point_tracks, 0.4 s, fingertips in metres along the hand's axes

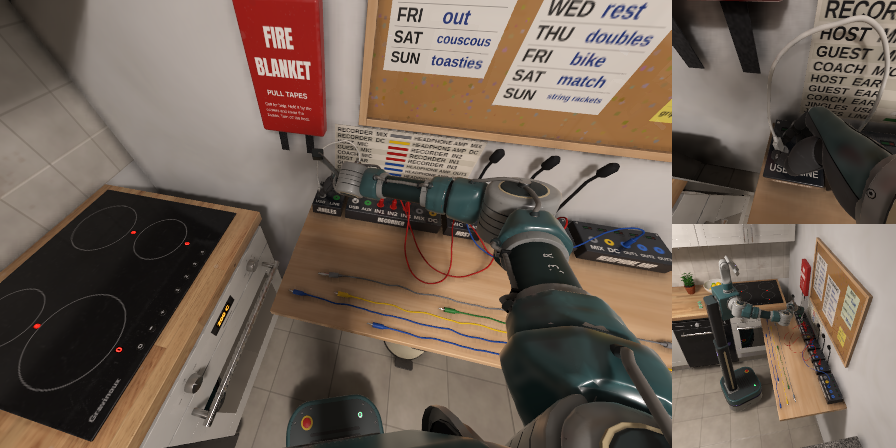R -42 -103 784, -55 41 73, 36 -67 65, 2, tips 19 36 124, 16 60 125, 6 45 63, -11 44 55, -22 42 50. Base. Head -7 52. Camera 1536, 0 -62 -79
0: (343.5, 169.8, 0.697)
1: (320.4, 193.0, 0.777)
2: (323.1, 188.9, 0.791)
3 thumb: (0.019, 0.036, 0.124)
4 index: (0.016, 0.060, 0.125)
5 middle: (0.006, 0.045, 0.063)
6 ring: (-0.011, 0.044, 0.055)
7 little: (-0.022, 0.042, 0.050)
base: (0.000, 0.000, 0.000)
head: (-0.121, 0.900)

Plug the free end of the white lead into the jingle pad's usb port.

0: (343.7, 169.9, 0.697)
1: (320.8, 192.9, 0.778)
2: (323.2, 189.2, 0.791)
3 thumb: (0.017, 0.050, 0.119)
4 index: (0.018, 0.044, 0.120)
5 middle: (0.006, 0.045, 0.062)
6 ring: (-0.010, 0.043, 0.056)
7 little: (-0.022, 0.043, 0.050)
